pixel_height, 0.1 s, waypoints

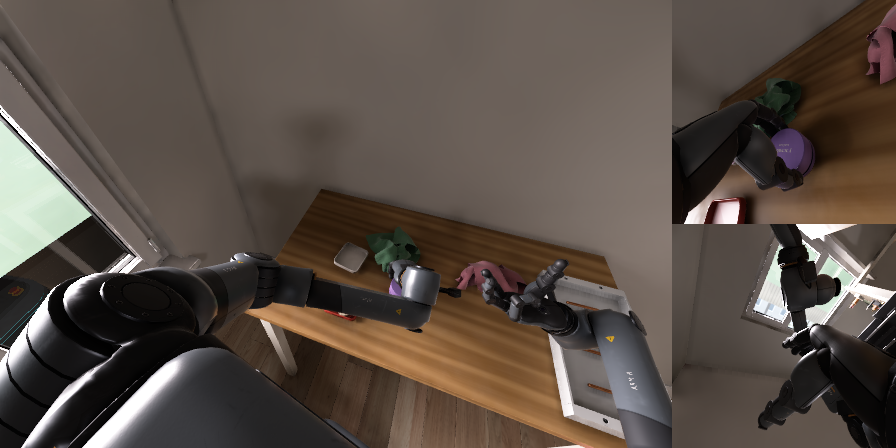R 337 396 253, -31 -93 18, -95 31 -6, 96, tips 17 -13 122, 29 106 124, 6 107 125, -13 40 67. L 202 684 392, -1 100 0, -3 0 -100, 64, tips 17 -6 123, 27 -87 125, 6 -87 125, -16 -81 121. Camera 721, 0 73 69, 100 0 0

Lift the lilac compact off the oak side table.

R522272324500500499500t500500500i500500500m500500500r500499500 L402286032499537501486t502474497i499515499m500509499r500500500
